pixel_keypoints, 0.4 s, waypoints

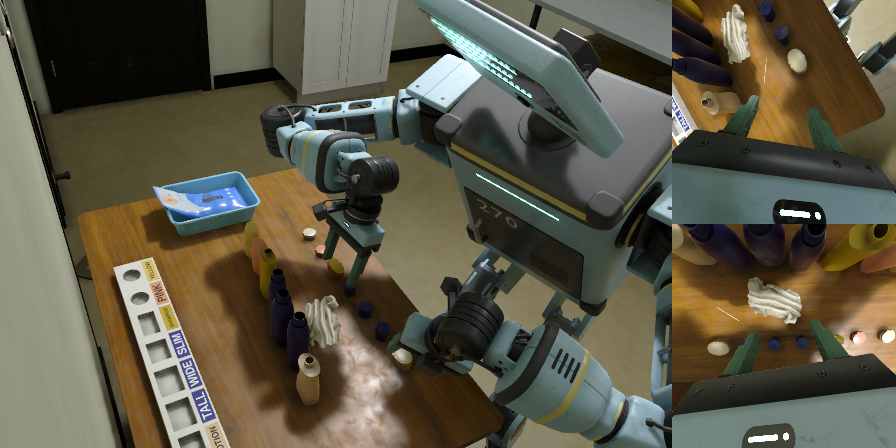R 9 83 1123, -28 81 52, -59 -57 57, 71. L 130 223 953, -25 41 88, 89 46 4, 67. Base. Camera 1598, 7 -78 -62

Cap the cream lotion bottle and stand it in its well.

R569547487553644472526596477 L557772510546740529502739501 B500500500
